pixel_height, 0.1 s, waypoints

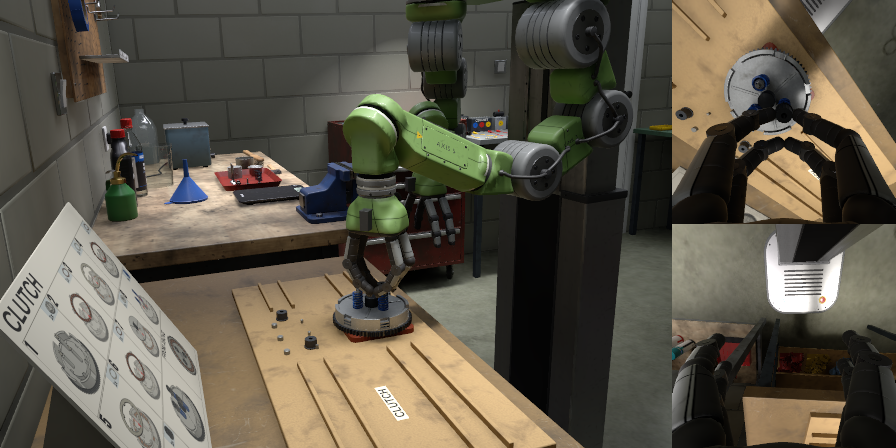R 197 374 1284, 0 100 0, 38 0 -93, 126, tips 18 -74 147, 18 74 147, -18 74 147, -18 -74 147. L 54 336 861, 0 100 0, 89 0 -46, 16, tips 18 16 147, 18 -17 146, -18 -6 143, -18 8 143. Base. Camera 430, -1 26 97, 100 4 0

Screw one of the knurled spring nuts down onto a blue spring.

R426231056 L384285094500428500504t500502500i500498500m500497500r500504500 B500500500
